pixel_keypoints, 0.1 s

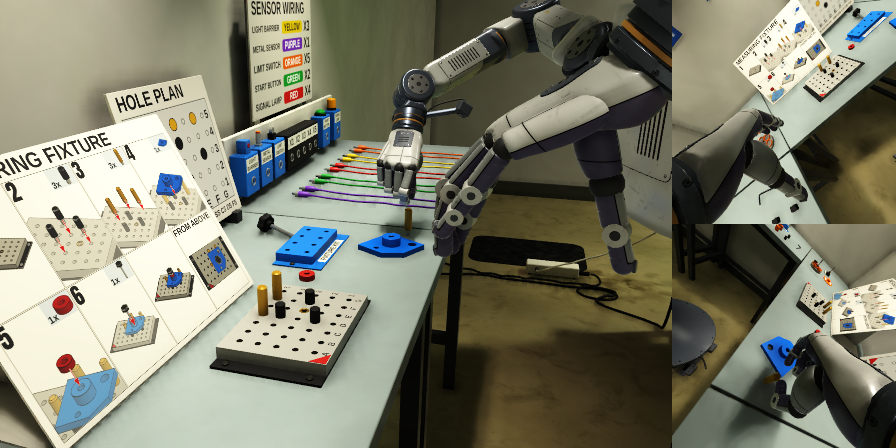R 135 -38 1170, 1 94 33, -30 31 -90, 13, tips 17 27 107, 17 67 108, 6 43 74, -10 40 66, -21 39 60. L 144 15 447, 0 94 33, 91 14 -40, 96, tips 15 12 123, 21 -106 124, 4 -106 125, -13 -107 122, -28 -104 102. Base. Camera 415, -1 -94 -33

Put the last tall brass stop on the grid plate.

R572375500571465500568472500t500499500i501500500m500500500r500500500l500500500 L715277500 B500500500
